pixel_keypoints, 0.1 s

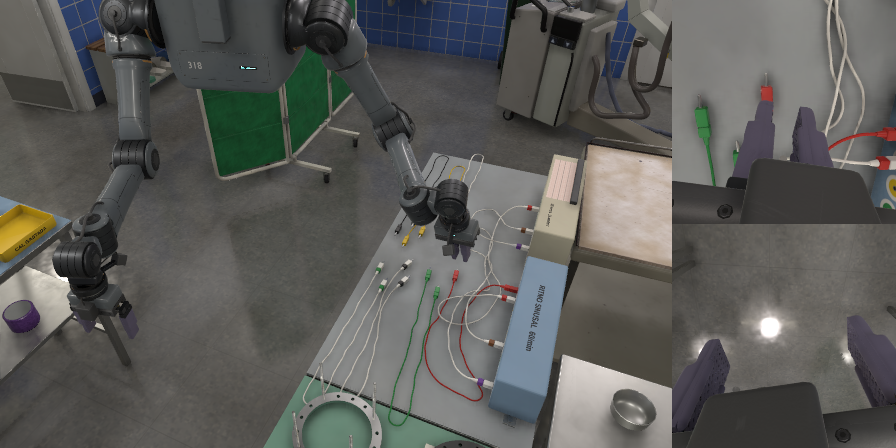R -495 228 1142, 3 76 65, -98 -10 17, 94. L 315 75 1307, 28 63 72, 84 20 -50, 18. Base. Camera 996, -3 -76 -65

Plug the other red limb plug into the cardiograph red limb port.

R258597500 L613503493625547497610544495 B500500500
